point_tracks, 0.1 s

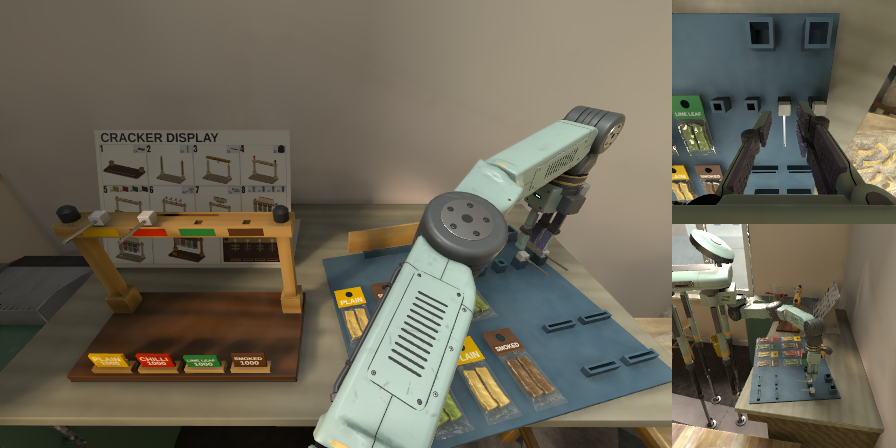R 434 36 639, 0 80 60, 98 -13 17, 32. Base. Head -20 36. Camera 494, 0 -81 -59
0: (554.3, 192.4, 0.567)
1: (519.8, 240.8, 0.635)
2: (539.9, 237.5, 0.643)
base: (0.000, 0.000, 0.000)
head: (-0.349, 0.628)

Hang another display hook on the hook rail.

0: (553.1, 194.6, 0.570)
1: (519.0, 242.5, 0.638)
2: (539.0, 239.2, 0.646)
head: (-0.352, 0.628)
